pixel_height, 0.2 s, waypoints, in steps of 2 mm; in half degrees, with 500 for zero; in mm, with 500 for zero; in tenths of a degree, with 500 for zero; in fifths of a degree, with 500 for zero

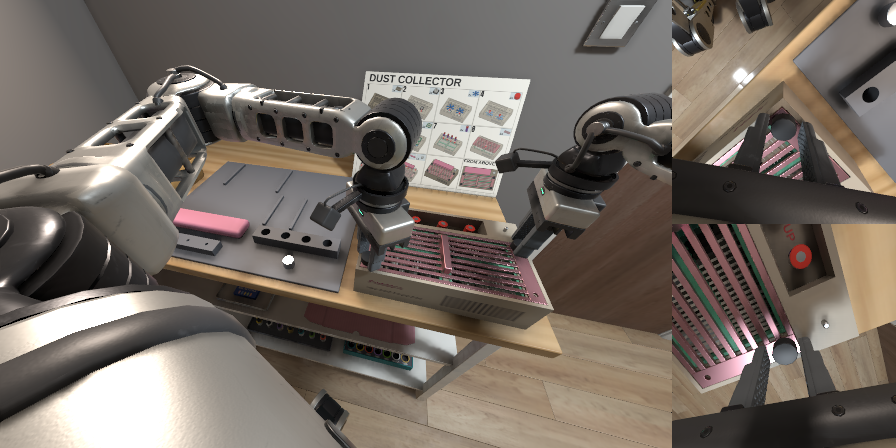R 335 310 273, 1 100 0, 42 0 91, 31. L 56 311 246, 0 100 1, -36 0 93, 31. Base. Head 37 44. Camera 1224, 0 69 72, 100 0 0

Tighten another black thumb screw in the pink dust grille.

R521242457500443500500 L368254456499443500500 B500500500
